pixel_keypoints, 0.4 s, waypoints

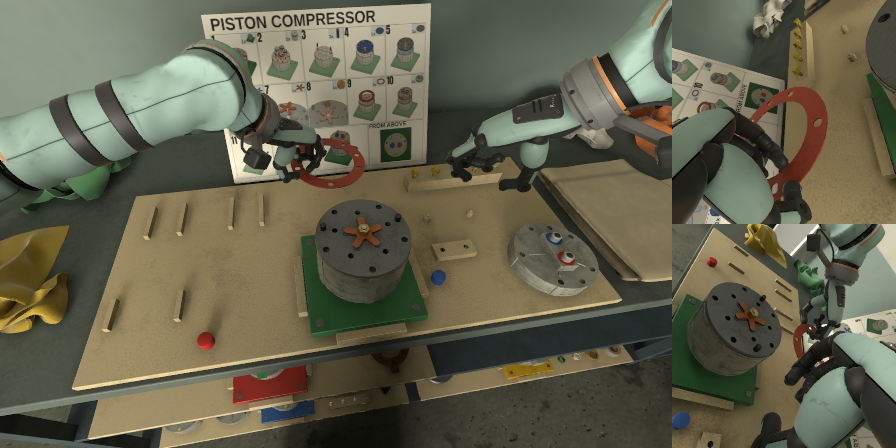R 176 -46 373, -1 62 78, -95 -25 19, 18, tips 14 18 90, 14 61 91, 5 37 63. L -54 -79 503, 0 63 78, -76 51 -41, 7, tips 14 -25 90, 15 -52 92, 5 -38 55. Base. Head -1 37. Camera 460, 0 -63 -78

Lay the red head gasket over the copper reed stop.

R694298500663448499626435501t500500500i500500500m500500500 L463283306466416346476406344t501496499i501505498m500500501 B500500500
